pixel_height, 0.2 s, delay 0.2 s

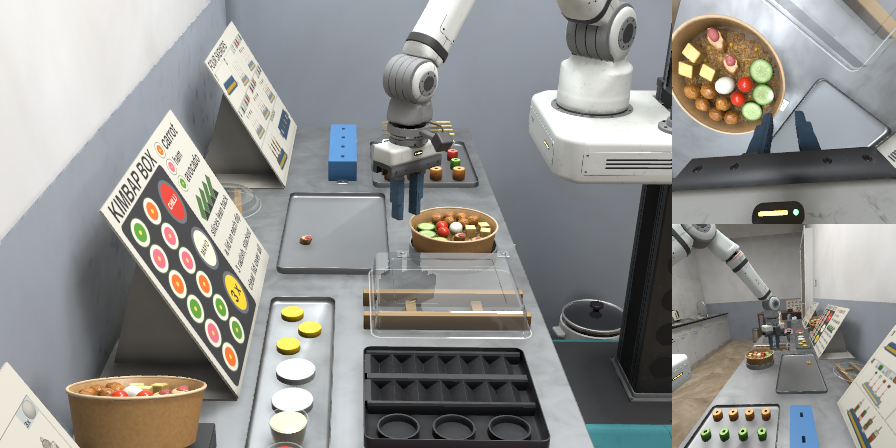R 117 574 1377, 0 100 0, -79 0 -61, 27. Base. Camera 664, 0 40 92, 100 0 0

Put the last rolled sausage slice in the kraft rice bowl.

R335204085500504501500 B500500500
